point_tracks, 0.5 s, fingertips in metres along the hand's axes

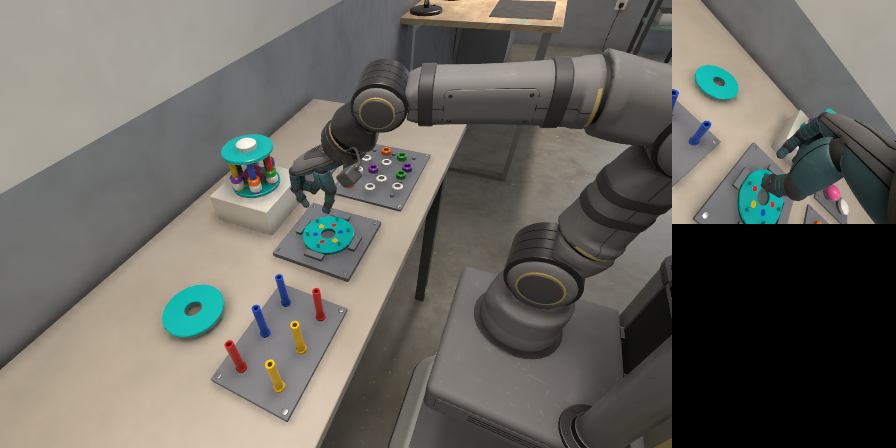R -33 -31 576, 8 72 69, -89 -26 37, 14, tips 13 21 105, 13 58 106, 5 36 63. Base. Camera 545, -7 -73 -68
0: (304.4, 136.9, 0.493)
1: (323.7, 205.9, 0.570)
2: (305.4, 200.8, 0.582)
3 thumb: (0.013, 0.021, 0.105)
4 index: (0.013, 0.058, 0.106)
5 middle: (0.005, 0.036, 0.063)
base: (0.000, 0.000, 0.000)

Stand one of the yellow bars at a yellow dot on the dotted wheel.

0: (274.5, 215.7, 0.419)
1: (301.1, 283.2, 0.496)
2: (280.5, 275.4, 0.508)
3 thumb: (0.012, 0.021, 0.105)
